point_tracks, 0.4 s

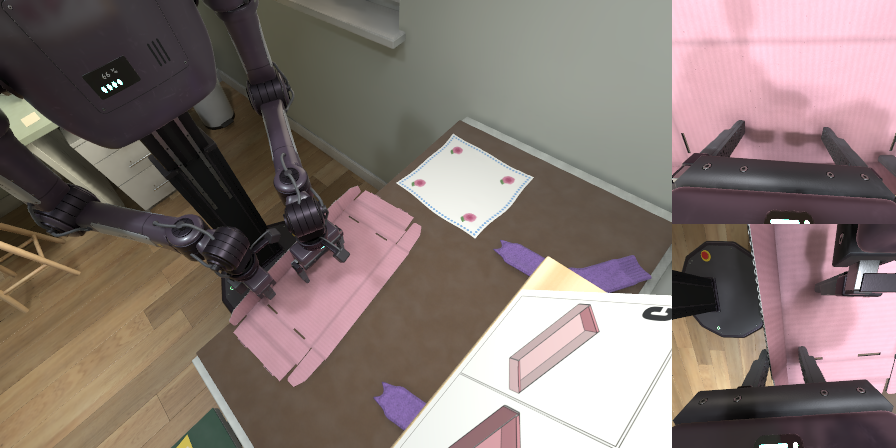R -175 155 759, 14 52 84, 75 50 -43, 40. L -32 95 790, 14 52 84, -72 64 -28, 110. Base. Camera 736, -14 -52 -84
0: (243.7, 266.9, 0.658)
1: (254.7, 279.9, 0.772)
2: (271.0, 294.5, 0.746)
10: (312.6, 237.5, 0.689)
11: (303.0, 278.4, 0.772)
12: (340.5, 243.6, 0.808)
base: (0.000, 0.000, 0.000)

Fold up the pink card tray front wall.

0: (242.6, 265.1, 0.653)
1: (253.8, 278.4, 0.767)
2: (270.2, 293.1, 0.741)
10: (313.7, 239.1, 0.698)
11: (304.0, 279.3, 0.780)
12: (341.1, 244.9, 0.817)
